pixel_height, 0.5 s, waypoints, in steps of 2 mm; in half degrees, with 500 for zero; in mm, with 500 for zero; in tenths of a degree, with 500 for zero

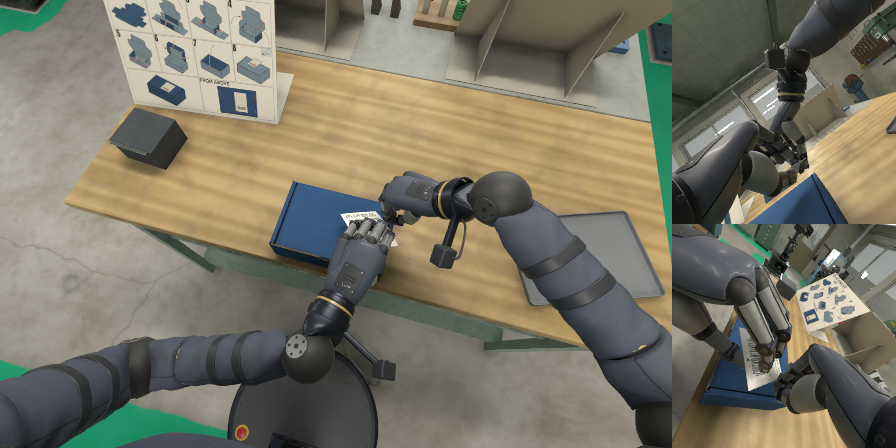R 104 547 242, -6 100 4, -82 -7 57, 0, tips 15 41 124, 21 51 126, 4 50 125, -13 51 121, -28 53 109. L 75 510 181, 36 66 66, -32 75 -58, 13, tips 15 -32 124, 21 -61 125, 4 -61 125, -13 -61 122, -27 -64 109. Base. Camera 1527, -1 92 39, 100 1 0

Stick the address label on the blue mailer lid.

R391218490500500500500t501504499i499498500m500499500r500501500 L387235511508487497499t499500500i500500500m500500500r500500500l500500500 B500500500
